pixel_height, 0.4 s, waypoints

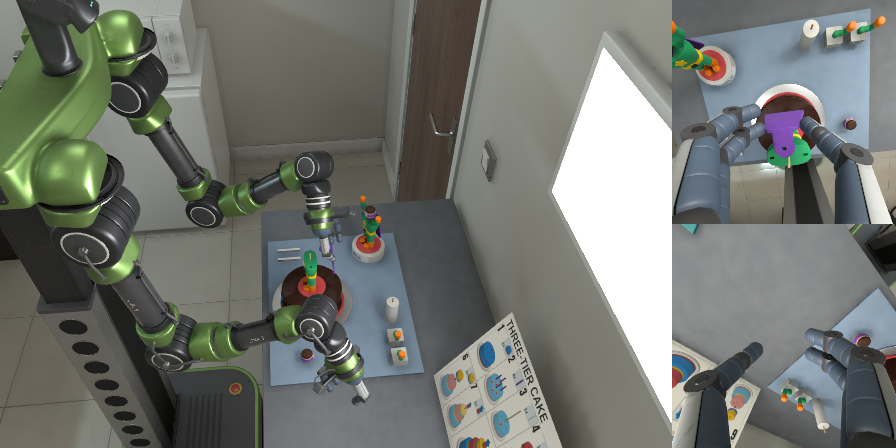R 14 1197 632, 0 100 1, -78 0 62, 45, tips 0 -32 146, 12 31 146, -12 31 146. L -12 1130 999, 23 97 2, -12 5 -99, 40, tips 0 26 148, 12 -33 147, -12 -28 148. Base. Camera 1370, 0 72 69, 100 0 0

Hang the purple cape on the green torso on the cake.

R343390173500500500499t500500500i500500500m500500500 L319250234502501506497t500498500i500500500m500503500 B500500500
